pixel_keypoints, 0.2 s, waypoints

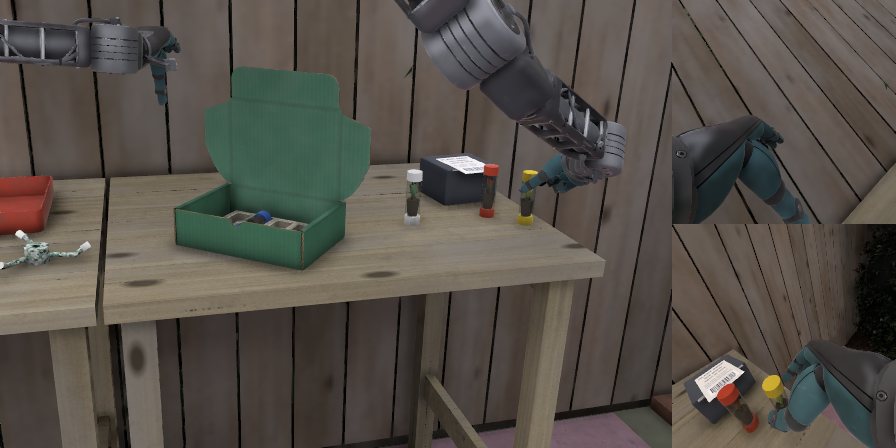R 367 -73 1341, -56 41 72, 70 -23 67, 29, tips 15 16 124, 15 77 125, 6 43 74, -10 41 66. L -314 -282 1360, 4 43 90, -8 90 -43, 96, tips 15 12 123, 21 -106 124, 4 -106 125, -13 -107 122. Base. Camera 458, 3 -94 -34

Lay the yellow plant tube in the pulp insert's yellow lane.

R745397505686446506700439505t500500500i500500500m500500499r500500500 L315209500i500500500m500500500 B500500500
